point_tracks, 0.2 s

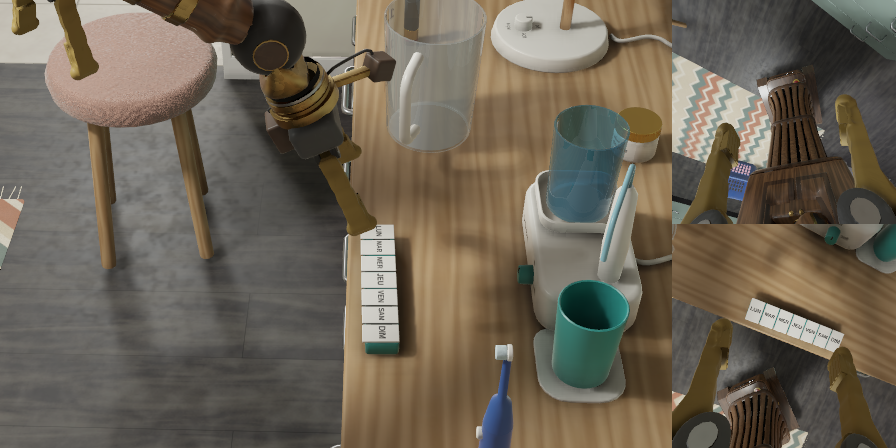R 18 -40 1178, 39 64 66, 12 67 -73, 100. L -301 -193 1195, 0 73 68, 68 49 -54, 100. Camera 907, -1 -73 -68
0: (305.3, 103.3, 1.099)
1: (344.6, 149.1, 1.222)
2: (359.3, 223.3, 1.135)
10: (31.3, -59.3, 1.113)
11: (84.2, 66.0, 1.163)
12: (22.4, 20.0, 1.227)

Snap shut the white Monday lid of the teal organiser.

0: (304.3, 99.0, 1.097)
1: (343.2, 145.8, 1.220)
2: (357.7, 219.7, 1.132)
10: (31.7, -59.0, 1.114)
11: (84.8, 66.1, 1.163)
12: (23.0, 20.3, 1.228)
